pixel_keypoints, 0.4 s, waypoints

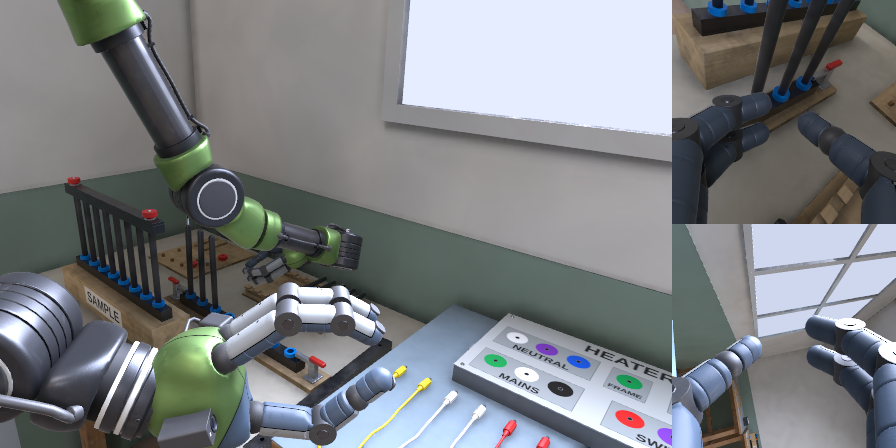R 19 90 336, 97 -23 -1, -22 -91 -35, 30, tips 0 -24 146, 12 23 147, -12 23 147. L -196 104 1131, -92 37 12, -10 -51 85, 18, tips 0 18 145, 12 -17 146, -12 -17 146. Base. Camera 619, 3 -94 -34

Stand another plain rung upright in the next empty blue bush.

R359752500t500500500i500500500m500500500 L464514532430561536435577536t500500500i500500500m500500500
